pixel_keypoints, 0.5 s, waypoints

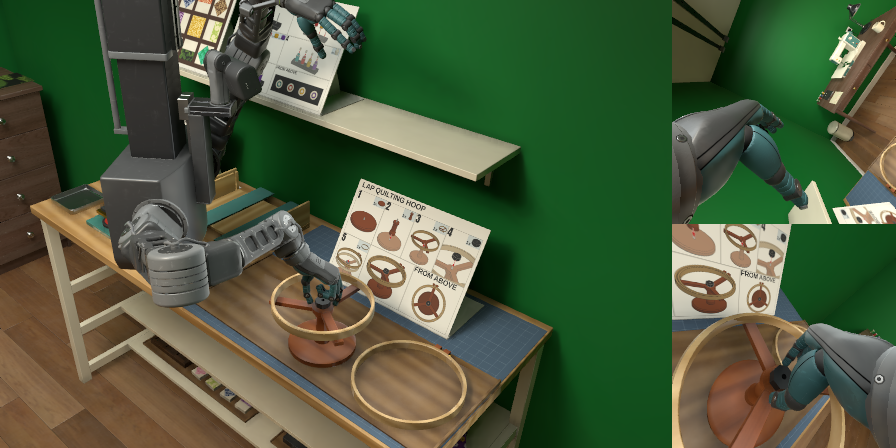R -32 183 1547, -2 87 50, 100 6 -6, 29, tips 15 17 124, 15 77 126, 6 43 74, -10 41 66. L 1 -354 1308, 54 72 43, -53 -10 84, 96, tips 15 12 123, 21 -106 124, 4 -106 125, -13 -107 122. Base. Camera 1098, 3 -86 -51

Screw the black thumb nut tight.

R487550500480618492493608509t500499500i500500500m500500499r500500500 L467163500 B500500500
